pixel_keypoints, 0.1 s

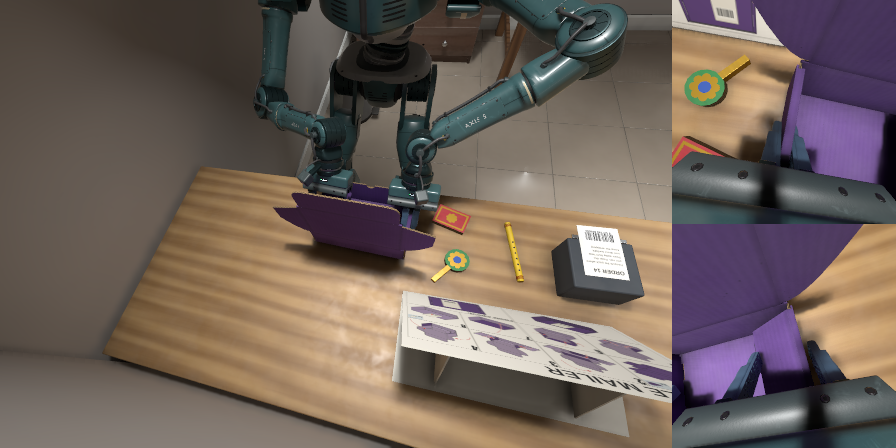R -23 -24 780, -4 83 56, -94 -22 27, 63. L 178 13 756, -1 84 55, -95 -18 27, 9. Base. Camera 726, -13 -47 -88

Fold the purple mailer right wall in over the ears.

R490423516502492517475482513 L576441504567506502576508503 B500500500
